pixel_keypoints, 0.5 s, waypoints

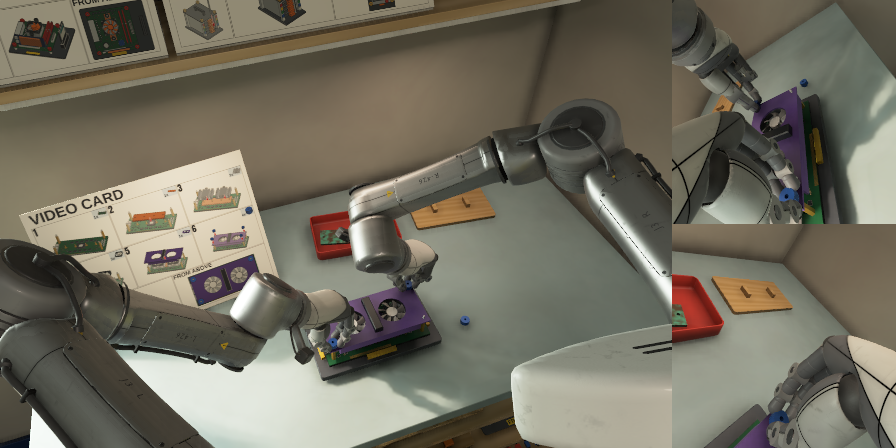R 141 118 1037, 3 70 71, 76 -47 44, 7, tips 17 41 133, 26 63 135, 6 64 134, -11 47 60. L -7 216 949, 2 69 72, -77 47 -43, 9, tips 17 -39 134, 25 -63 135, 7 -64 135, -11 -47 60. Base. Camera 1734, -3 -70 -72

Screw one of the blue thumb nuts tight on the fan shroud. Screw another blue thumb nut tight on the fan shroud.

R574525501565582510575588492t500503499i499498499m500498499r500499500 L492615502490669512500676492t500497499i500501500m500501500r500501500 B500500500
